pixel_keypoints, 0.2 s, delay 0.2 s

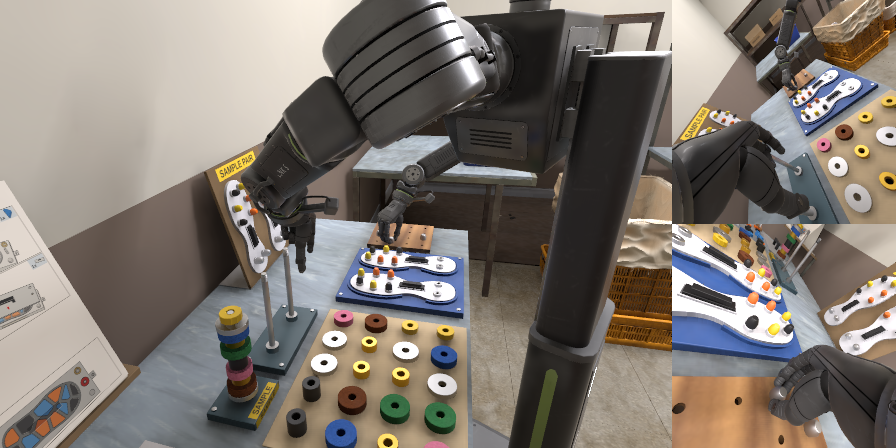R 171 46 1249, 4 91 40, -83 25 -50, 14, tips 13 26 104, 20 52 105, 5 52 104, -8 34 54, -18 33 49. L -52 56 713, 4 92 40, -14 40 -91, 38, tips 13 -5 104, 12 -73 105, 5 -36 63, -9 -33 55, -18 -33 50. Base. Camera 572, -3 -92 -40

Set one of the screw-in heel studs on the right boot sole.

R559452460560507460556511463t501511496i499494499m500494498r500500497l501500498 L465450500466557503473536497t500501500i500499500m500500500r500500500l500500500 B500500500
